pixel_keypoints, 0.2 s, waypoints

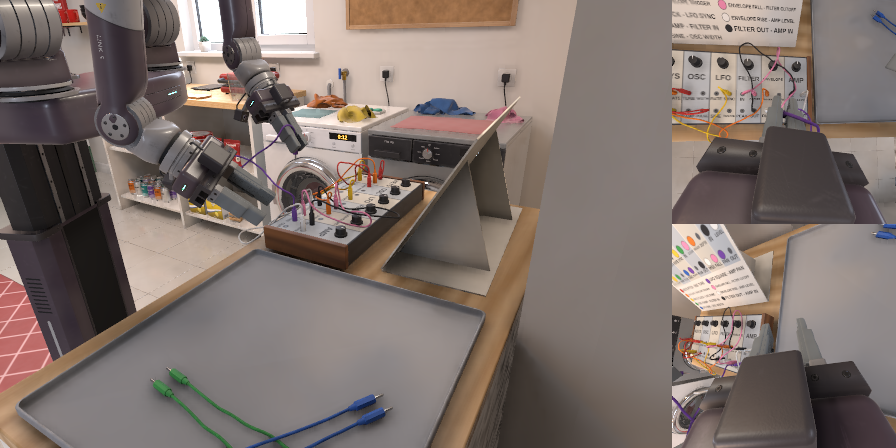R -117 -28 679, 80 53 28, -23 71 -67, 36. L -80 -163 890, 52 85 -7, -64 33 -69, 10. Base. Camera 1286, -3 -91 -42

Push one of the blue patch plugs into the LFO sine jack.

R370401475451449467415516451 L441304519467377525474373517 B500500500
